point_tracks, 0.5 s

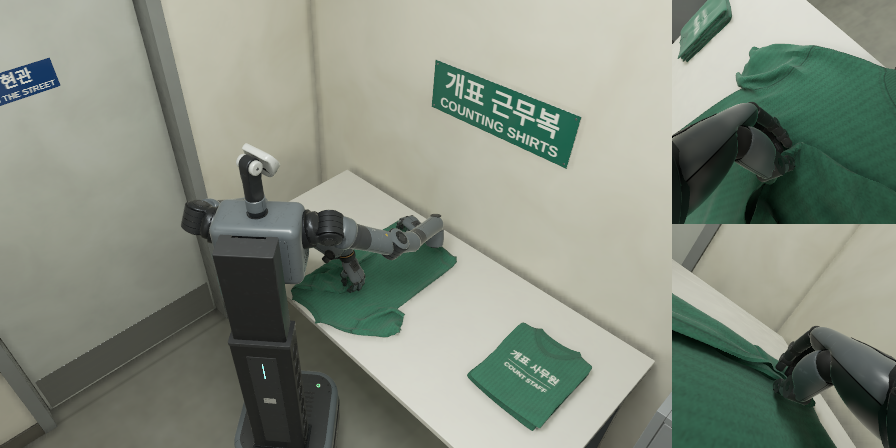R 291 30 2458, -27 31 91, -43 -89 18, 11, tips 17 34 123, 25 61 125, 6 61 124, -14 61 121. L 47 247 2210, -22 58 79, -73 -63 26, 12, tips 17 -33 123, 25 -61 124, 6 -61 125, -14 -61 121. Base. Camera 1668, -4 -75 -65
0: (411.7, 221.3, 2.349)
1: (402.5, 233.0, 2.455)
2: (399.3, 226.8, 2.461)
3: (0.017, 0.034, 0.123)
4: (0.025, 0.061, 0.125)
5: (0.006, 0.061, 0.124)
6: (-0.014, 0.061, 0.121)
10: (354.2, 269.7, 2.116)
11: (343.8, 282.4, 2.214)
12: (349.7, 287.7, 2.206)
13: (0.017, -0.033, 0.123)
14: (0.025, -0.061, 0.124)
15: (0.006, -0.061, 0.125)
16: (-0.014, -0.061, 0.121)
base: (0.000, 0.000, 0.000)

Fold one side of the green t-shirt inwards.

0: (411.7, 221.3, 2.349)
1: (403.3, 234.6, 2.454)
2: (398.5, 225.2, 2.462)
3: (0.017, 0.023, 0.124)
4: (0.025, 0.066, 0.125)
5: (0.006, 0.067, 0.124)
6: (-0.014, 0.067, 0.121)
10: (354.2, 269.7, 2.116)
11: (342.7, 281.5, 2.216)
12: (350.8, 288.7, 2.205)
13: (0.017, -0.027, 0.123)
14: (0.025, -0.067, 0.124)
15: (0.006, -0.066, 0.124)
16: (-0.014, -0.067, 0.121)
